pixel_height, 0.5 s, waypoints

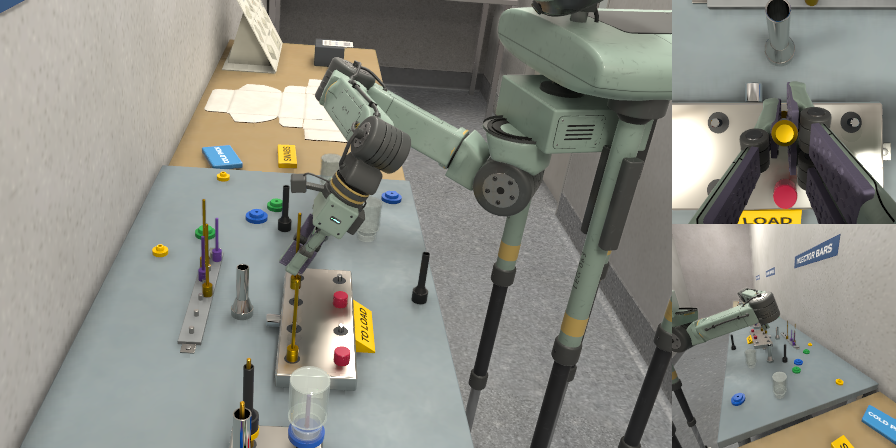R -21 610 995, -48 88 0, 0 0 100, 4. Base. Camera 715, 3 47 88, 100 -7 0

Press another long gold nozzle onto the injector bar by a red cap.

R296267093500500499496 B499500500
